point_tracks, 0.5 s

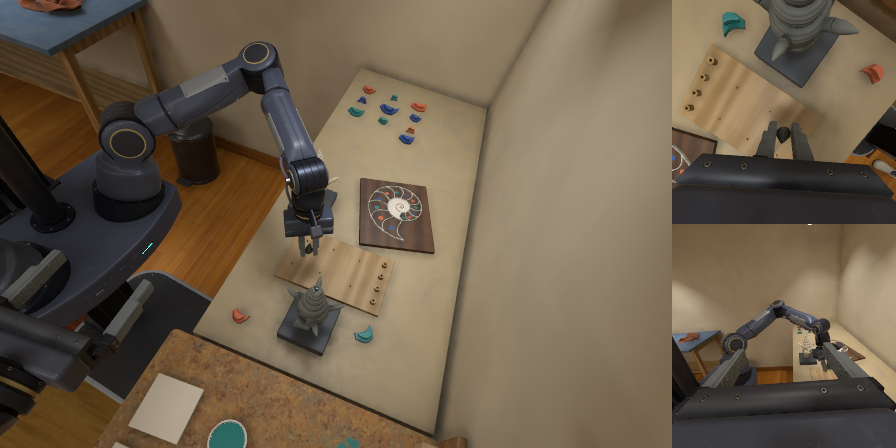R -296 65 447, 26 -71 66, 95 31 -4, 110. L -68 65 893, -4 73 68, -99 7 -14, 20. Base. Camera 875, 14 -59 -79
0: (16.0, 369.4, 0.368)
1: (49.6, 259.1, 0.450)
2: (145.8, 291.9, 0.444)
10: (307.4, 213.0, 0.812)
11: (299.8, 249.9, 0.890)
12: (315.8, 248.6, 0.896)
base: (0.000, 0.000, 0.000)

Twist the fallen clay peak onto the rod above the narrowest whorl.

0: (15.6, 369.6, 0.368)
1: (49.3, 259.3, 0.450)
2: (145.5, 292.1, 0.444)
10: (309.1, 215.0, 0.689)
11: (309.7, 257.0, 0.772)
12: (319.9, 246.9, 0.789)
